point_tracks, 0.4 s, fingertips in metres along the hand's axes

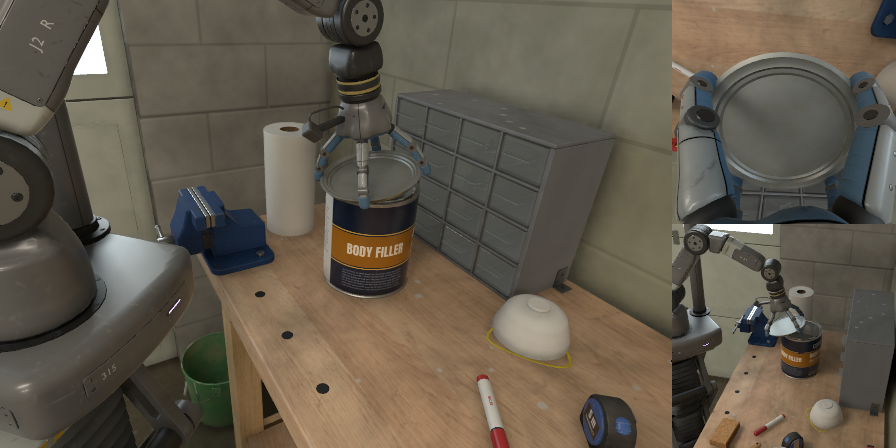R 55 -76 675, 17 81 57, 17 -59 79, 126, tips 0 -85 115, 84 0 115, 0 82 117, -82 0 117. Camera 1363, 4 -88 -46
0: (360.2, 99.5, 0.607)
1: (365.1, 200.0, 0.617)
2: (375.4, 152.4, 0.732)
3 thumb: (0.000, -0.085, 0.115)
4 index: (0.084, 0.000, 0.115)
5 middle: (0.000, 0.082, 0.117)
6 ring: (-0.082, 0.000, 0.117)

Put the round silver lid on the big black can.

0: (376.9, 94.4, 0.682)
1: (374.6, 183.9, 0.683)
2: (377.6, 148.7, 0.806)
3 thumb: (0.000, -0.079, 0.118)
4 index: (0.072, -0.002, 0.121)
5 middle: (0.000, 0.072, 0.122)
6 ring: (-0.071, -0.002, 0.122)
